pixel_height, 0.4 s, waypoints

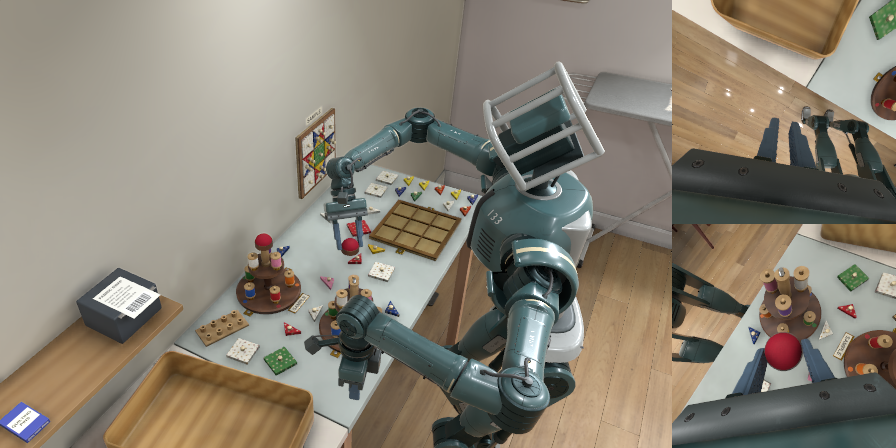R 30 1043 1255, 12 84 -53, -98 0 -22, 48. L 33 994 741, 0 100 0, 23 0 97, 15. Base. Camera 1241, 0 61 79, 100 1 0

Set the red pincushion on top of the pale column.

R349254218500464500490 L355387247501500501500 B500500500
